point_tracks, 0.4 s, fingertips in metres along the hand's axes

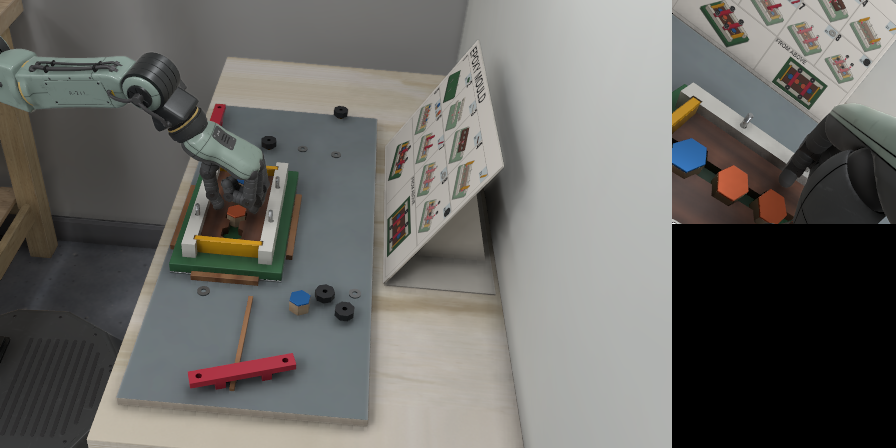R -172 -37 1300, -7 77 63, 99 11 -3, 25, tips 20 25 149, 20 86 150, 8 52 88, -13 49 79. Base. Camera 892, 7 -77 -64
0: (234.3, 143.3, 1.224)
1: (222.7, 200.2, 1.300)
2: (248.4, 203.0, 1.299)
3 thumb: (0.020, 0.025, 0.149)
4 index: (0.020, 0.086, 0.150)
5 middle: (0.008, 0.052, 0.088)
6 ring: (-0.013, 0.049, 0.079)
base: (0.000, 0.000, 0.000)

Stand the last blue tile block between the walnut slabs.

0: (249.0, 138.7, 1.166)
1: (237.1, 198.6, 1.243)
2: (262.0, 201.4, 1.242)
3 thumb: (0.020, 0.028, 0.149)
4 index: (0.020, 0.085, 0.150)
5 middle: (0.007, 0.052, 0.089)
6 ring: (-0.013, 0.048, 0.079)
